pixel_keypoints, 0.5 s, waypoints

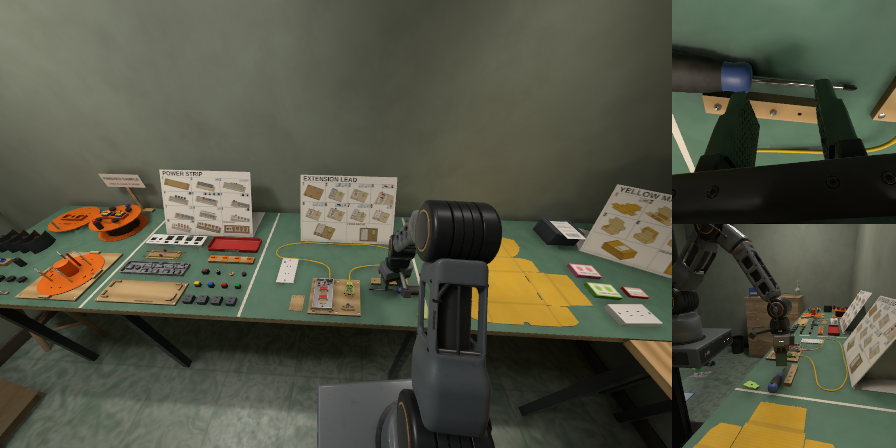R 198 211 800, -1 76 65, -96 17 -21, 46. Base. Camera 745, 0 -76 -66

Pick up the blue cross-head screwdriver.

R585555500578576520576599479 B500500500
